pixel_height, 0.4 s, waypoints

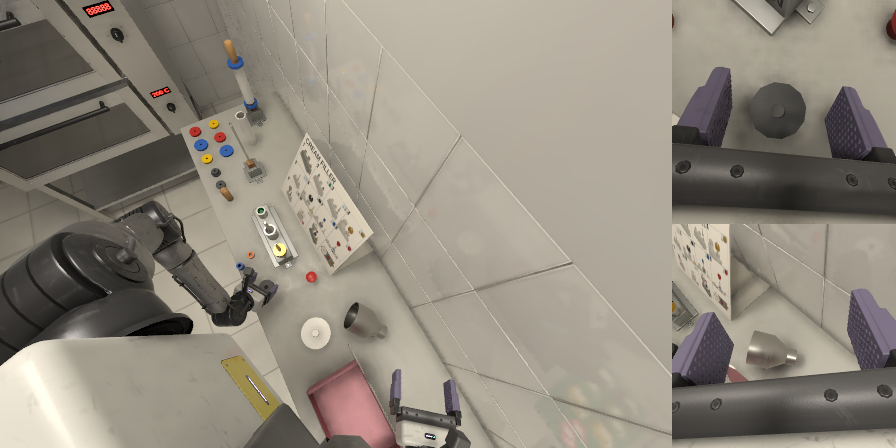R 174 616 -101, 16 35 92, 98 0 -18, 94. L -251 945 144, 33 73 60, 87 0 -48, 77. Base. Head 45 69. Camera 1010, 0 93 36, 100 0 0

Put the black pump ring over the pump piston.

R422382395 L265285026500500500494 B500500500 E499500
